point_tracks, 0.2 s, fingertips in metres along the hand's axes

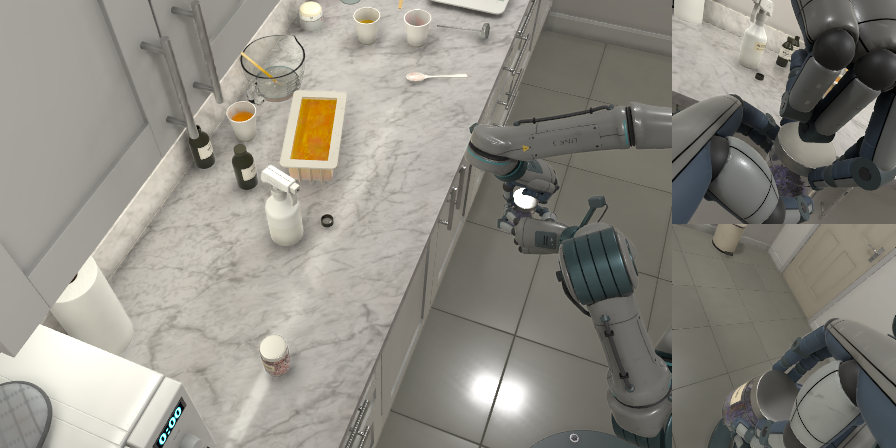R 383 -54 1425, 6 59 81, 97 -21 8, 45, tips 14 14 123, 25 74 123, 6 74 123, -8 28 65, -17 31 57. L 380 -26 1456, -3 -40 92, 100 -9 0, 47, tips 15 -14 123, 23 -75 123, 5 -76 123, -8 -29 65, -17 -31 57. Camera 1274, -5 -59 -80
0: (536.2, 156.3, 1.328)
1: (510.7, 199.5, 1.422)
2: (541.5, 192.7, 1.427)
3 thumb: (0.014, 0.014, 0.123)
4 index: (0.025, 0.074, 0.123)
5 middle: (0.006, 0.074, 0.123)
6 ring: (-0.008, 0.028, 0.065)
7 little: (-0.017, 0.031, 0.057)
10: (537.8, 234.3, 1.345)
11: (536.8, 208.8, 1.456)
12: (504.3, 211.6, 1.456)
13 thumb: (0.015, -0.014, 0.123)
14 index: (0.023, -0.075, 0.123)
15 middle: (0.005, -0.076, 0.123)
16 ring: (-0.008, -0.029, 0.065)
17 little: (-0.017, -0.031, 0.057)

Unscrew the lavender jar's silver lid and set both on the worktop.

0: (536.1, 156.1, 1.328)
1: (516.4, 201.7, 1.418)
2: (535.7, 190.7, 1.431)
3 thumb: (0.016, 0.052, 0.110)
4 index: (0.022, 0.053, 0.118)
5 middle: (0.005, 0.052, 0.115)
6 ring: (-0.008, 0.028, 0.064)
10: (530.4, 234.9, 1.347)
11: (533.3, 210.7, 1.454)
12: (507.5, 210.3, 1.458)
13 thumb: (0.018, -0.053, 0.109)
14 index: (0.022, -0.055, 0.119)
15 middle: (0.005, -0.057, 0.117)
16 ring: (-0.008, -0.029, 0.063)
17 little: (-0.016, -0.031, 0.057)
